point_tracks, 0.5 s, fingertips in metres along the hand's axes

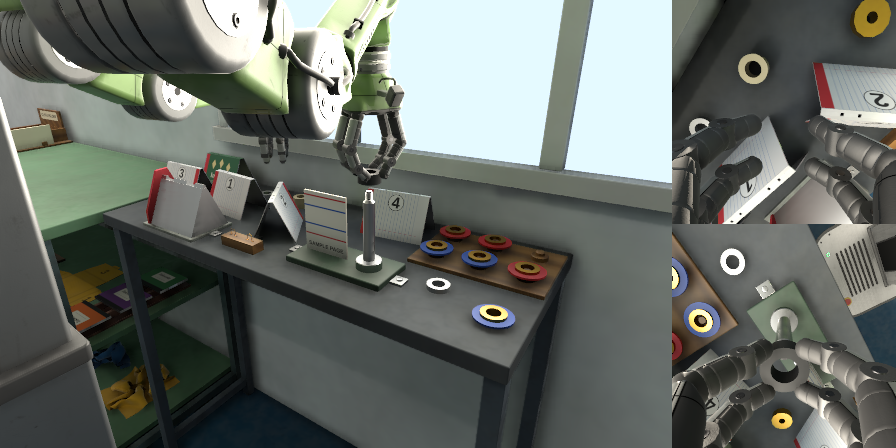R 55 -90 733, 3 92 39, -92 17 -36, 16, tips 19 -15 147, 18 17 147, -18 16 146, -18 -15 146. L -139 -161 1044, 3 92 38, 1 38 -92, 34, tips 18 25 147, 18 -25 146, -18 -25 146, -18 25 146. Base. Camera 384, -3 -92 -38
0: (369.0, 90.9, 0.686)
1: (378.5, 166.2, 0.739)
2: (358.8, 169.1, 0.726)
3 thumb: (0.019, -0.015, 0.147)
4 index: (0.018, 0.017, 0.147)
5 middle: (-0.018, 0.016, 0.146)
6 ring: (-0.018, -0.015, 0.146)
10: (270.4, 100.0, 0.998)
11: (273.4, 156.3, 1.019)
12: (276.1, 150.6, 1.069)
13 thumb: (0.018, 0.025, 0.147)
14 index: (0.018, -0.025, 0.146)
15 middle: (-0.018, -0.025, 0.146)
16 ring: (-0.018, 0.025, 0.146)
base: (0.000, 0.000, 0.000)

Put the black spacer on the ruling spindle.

0: (368.6, 104.4, 0.696)
1: (374.1, 178.3, 0.746)
2: (362.5, 180.2, 0.738)
3 thumb: (0.019, -0.011, 0.145)
4 index: (0.018, 0.010, 0.145)
5 middle: (-0.018, 0.011, 0.145)
6 ring: (-0.018, -0.009, 0.144)
10: (270.5, 100.0, 0.998)
11: (273.4, 156.3, 1.019)
12: (276.2, 150.6, 1.069)
14 index: (0.018, -0.025, 0.147)
15 middle: (-0.018, -0.025, 0.147)
16 ring: (-0.018, 0.025, 0.147)
